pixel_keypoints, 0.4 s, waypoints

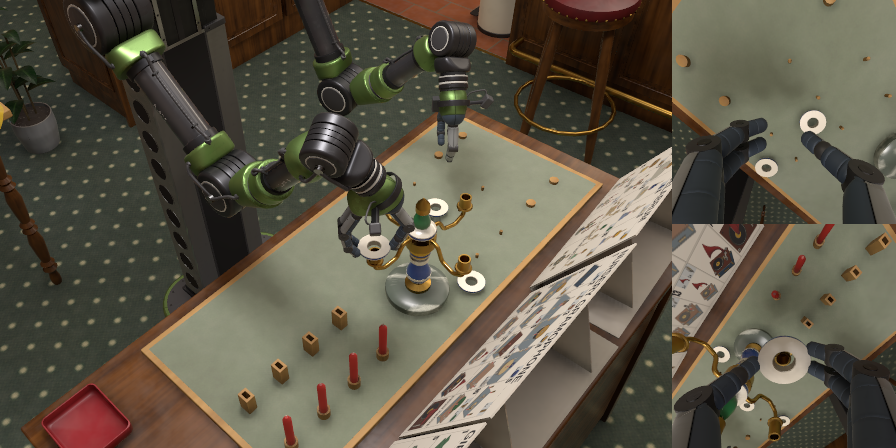R 66 34 1166, 3 69 72, -100 5 -1, 48, tips 0 -34 145, 12 32 146, -12 32 146. L 247 -169 1493, 4 69 72, 1 72 -69, 37, tips 0 28 146, 12 -26 147, -12 -26 146. Base. Camera 1112, -4 -69 -72

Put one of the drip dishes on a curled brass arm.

R539452502554526502522528502t500513497i500489498m500490498 L615317499612395501609373498t500500500i500500500m500500500 B500500500
